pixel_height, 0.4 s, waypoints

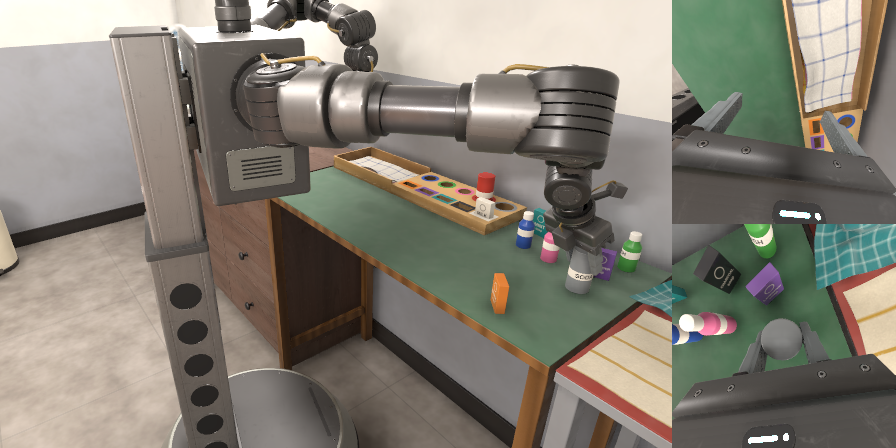R 473 483 795, 41 89 21, 44 0 -90, 44. L 67 380 1378, 1 100 0, 98 -1 19, 110. Base. Camera 547, -1 44 90, 100 2 0

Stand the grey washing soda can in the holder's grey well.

R587219147500498500497 L360131167 B500500500
